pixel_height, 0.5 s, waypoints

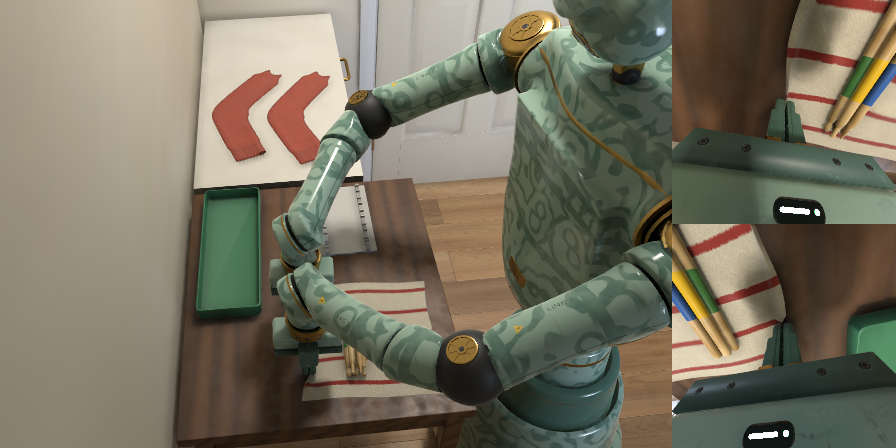R -69 993 750, 0 100 0, -100 0 -6, 2. L -58 992 624, -2 100 1, 100 2 7, 2. Base. Camera 1006, -1 71 70, 100 1 0

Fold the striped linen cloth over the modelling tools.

R306309009501500499503 L310367010500500498501 B500500500
